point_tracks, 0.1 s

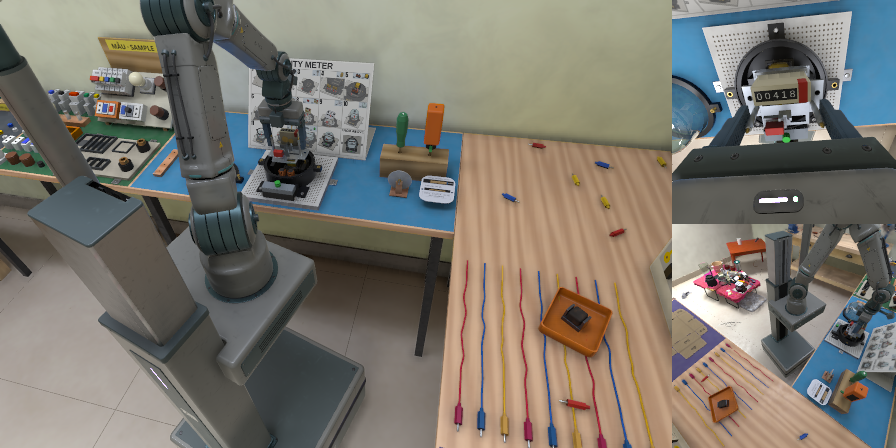R -138 -228 1195, 6 69 72, 97 14 -22, 87. Base. Camera 824, -6 -69 -72
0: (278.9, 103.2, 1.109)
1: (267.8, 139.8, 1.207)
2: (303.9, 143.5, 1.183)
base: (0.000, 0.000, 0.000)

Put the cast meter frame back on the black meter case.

0: (278.2, 105.8, 1.116)
1: (268.2, 142.0, 1.213)
2: (302.0, 145.6, 1.191)
